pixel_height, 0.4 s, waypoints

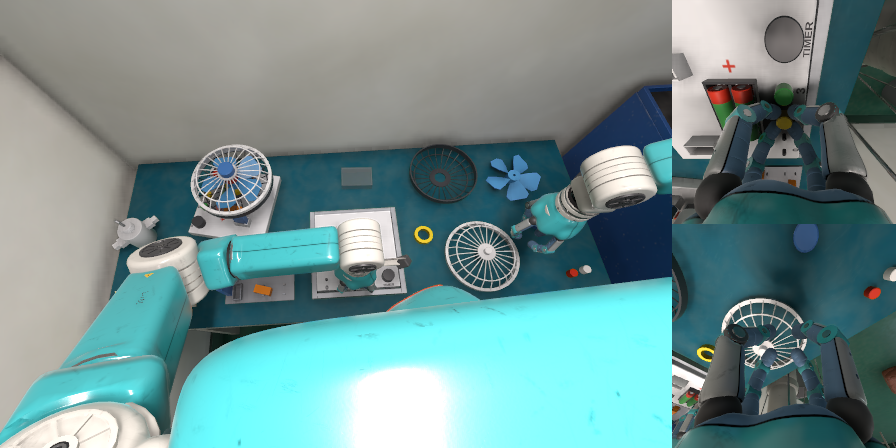R 382 595 218, 0 100 -1, 10 -1 -99, 28, tips 0 -21 123, 21 0 123, 0 21 123, -21 0 123. L 27 662 144, -1 100 -1, 74 0 -67, 14, tips 0 15 121, 14 0 122, 0 -13 122, -14 0 122. Base. Camera 694, -2 93 38, 100 2 0

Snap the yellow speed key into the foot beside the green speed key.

R528232099500500500501t500500500i500500500m500500500r500500500 L353276031500500500521t500508500i511500501m500488501r493500500
